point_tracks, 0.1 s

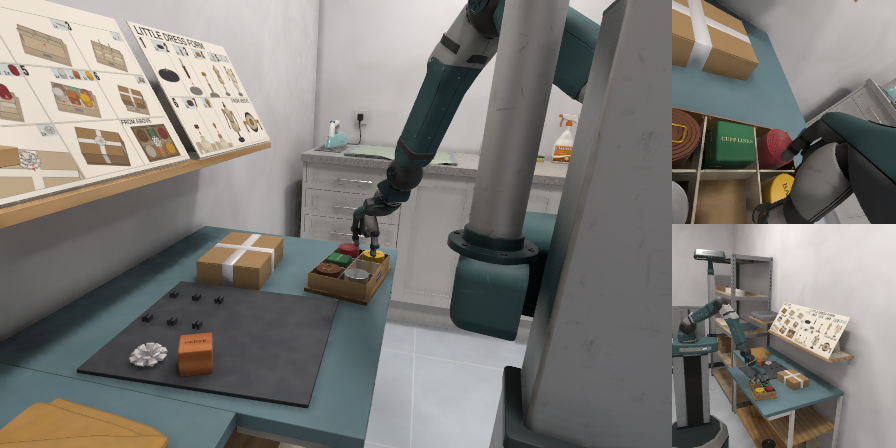R 72 56 1036, -3 95 31, -49 -29 82, 38, tips 15 10 124, 15 82 125, 6 44 74. Base. Camera 439, 6 -95 -30
0: (366.4, 199.2, 0.998)
1: (370.0, 249.3, 1.012)
2: (357.4, 241.6, 1.059)
3: (0.015, 0.010, 0.124)
4: (0.015, 0.082, 0.125)
5: (0.006, 0.044, 0.074)
base: (0.000, 0.000, 0.000)

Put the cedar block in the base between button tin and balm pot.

0: (361.2, 200.2, 0.987)
1: (369.1, 249.5, 1.009)
2: (354.1, 242.2, 1.053)
3: (0.014, 0.010, 0.124)
4: (0.015, 0.083, 0.125)
